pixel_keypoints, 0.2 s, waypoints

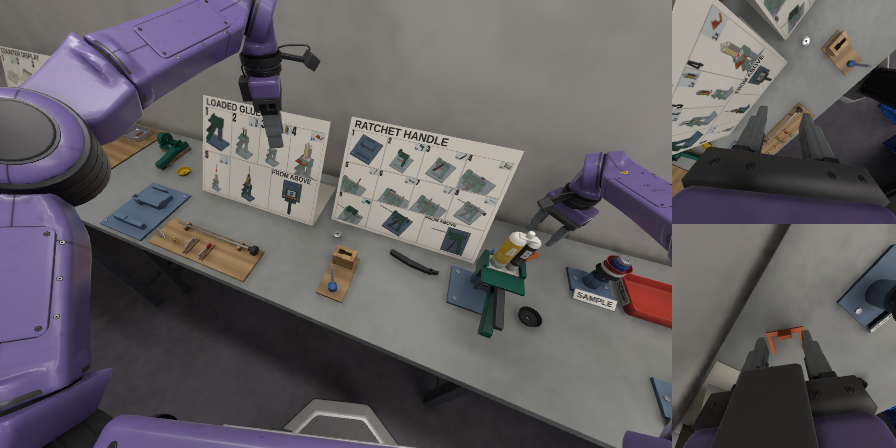R 556 25 695, 0 65 76, 42 69 -59, 49. L -128 -190 550, 0 65 76, 13 75 -65, 46. Base. Camera 607, 0 -65 -76

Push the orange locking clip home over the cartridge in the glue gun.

R734467506 L428274500 B500500500
